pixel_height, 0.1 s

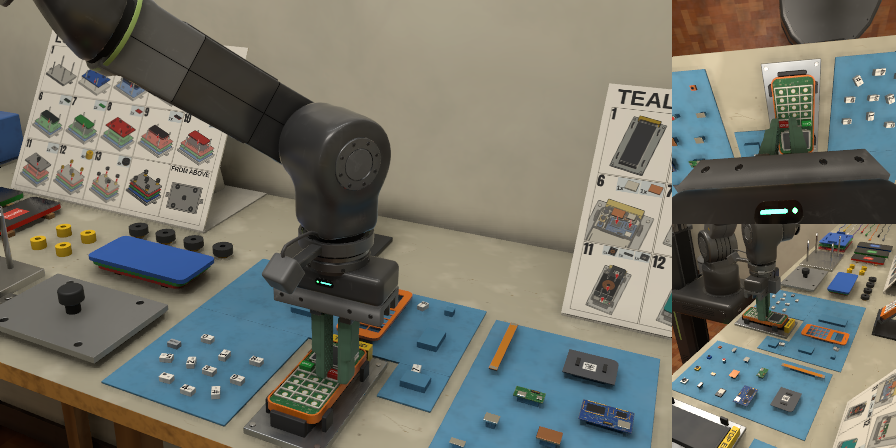R 3 412 589, 0 100 0, -90 0 43, 13. Camera 454, 0 40 92, 100 -1 0

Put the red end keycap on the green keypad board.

R333368038500501500514
